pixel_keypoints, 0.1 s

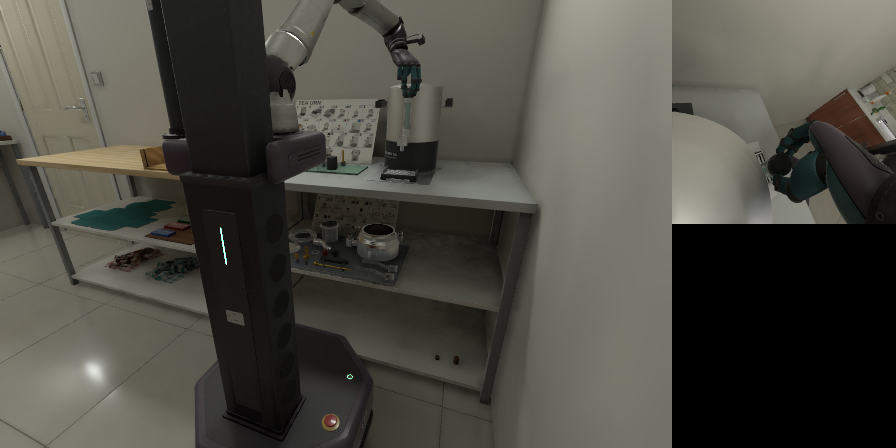R 247 -447 1058, 2 93 38, 31 35 -88, 26, tips 12 26 124, 24 68 125, 6 68 125, -9 40 58, -21 40 53. Base. Camera 1044, -2 -93 -37

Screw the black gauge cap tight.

R574241498569301493574301504t506508498i499496499m500496499r500501499l500500499 B500500500
